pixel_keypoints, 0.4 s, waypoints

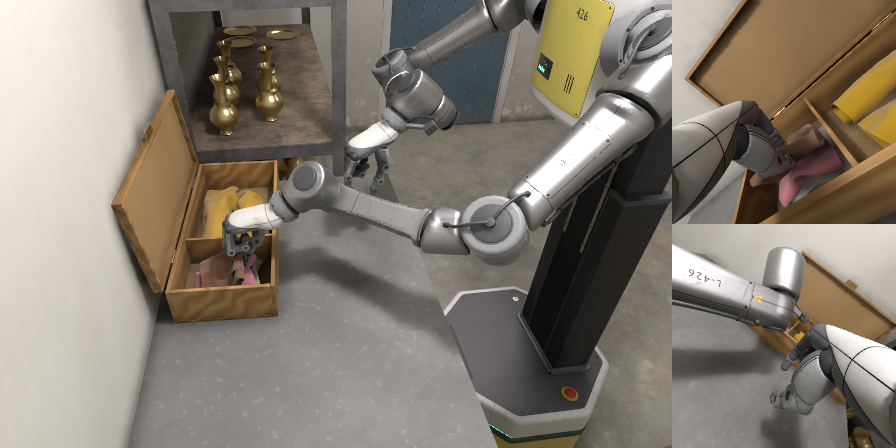R 60 -80 1063, -6 84 53, -95 11 -28, 22, tips 14 24 134, 16 77 136, 7 47 80, -11 43 72. L -203 70 990, -27 84 47, 95 17 25, 0, tips 17 -40 135, 18 -55 136, 7 -48 68, -11 -47 60. Base. Camera 742, 0 -79 -61

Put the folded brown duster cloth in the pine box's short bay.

R531369500534444499518446501t500500500i500500500m500500500r500500500 L410485505409558510400557511t503474490i505523490m500501500r500501500 B500500500
